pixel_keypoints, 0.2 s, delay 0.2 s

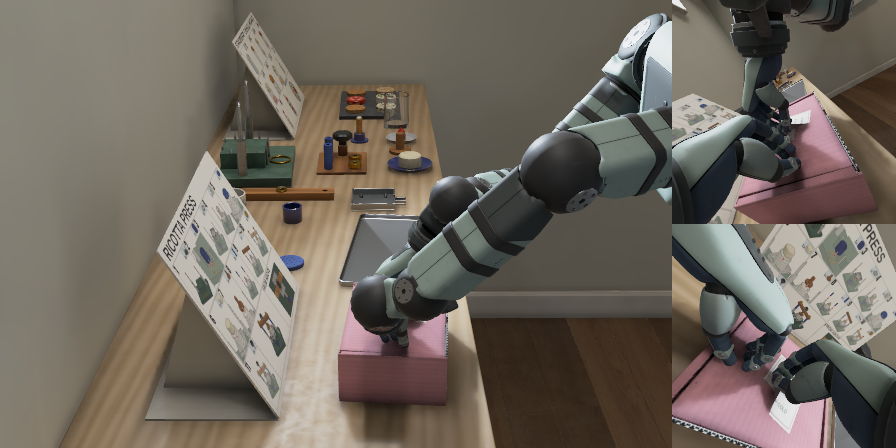R 99 137 1456, 15 93 34, -93 2 37, 0, tips 14 40 101, 17 46 104, 4 46 106, -10 43 102. L 95 163 1408, 30 72 63, 23 59 -78, 6, tips 13 -30 104, 17 -49 105, 4 -49 105, -10 -49 102. Base. Camera 1638, -2 -92 -39

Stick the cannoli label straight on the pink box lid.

R551516499570626498557627499t503521488i500485493m500487492r500500500 L542586501567677502563662500t500500500i500500499m500499500r499496503 B500500500
